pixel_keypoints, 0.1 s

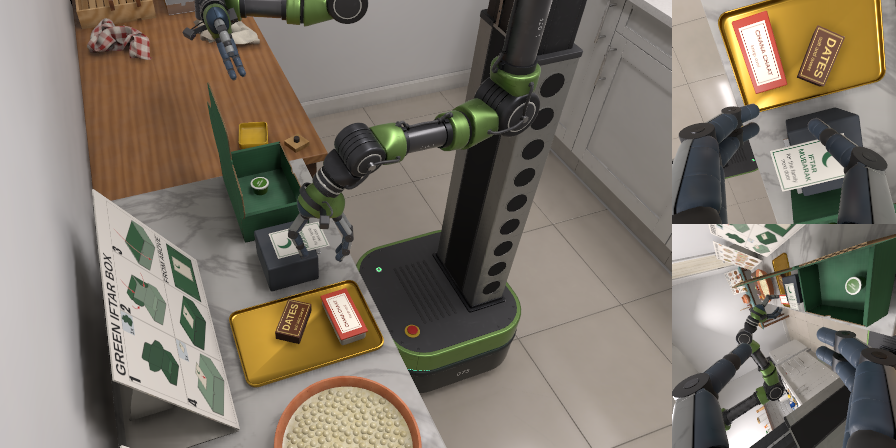R -233 -369 1363, 37 89 -26, 0 28 96, 71, tips 0 -45 145, 12 44 146, -12 43 146. L -29 54 1202, 0 85 53, -100 0 -1, 54, tips 0 36 146, 12 -35 147, -12 -35 147. Base. Camera 1837, 0 -70 -72

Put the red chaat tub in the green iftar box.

R381195500394240497401274502t500500500i500500500m500500500 L493492476477574472516565481t500500500i500500500m500500500 B500500500
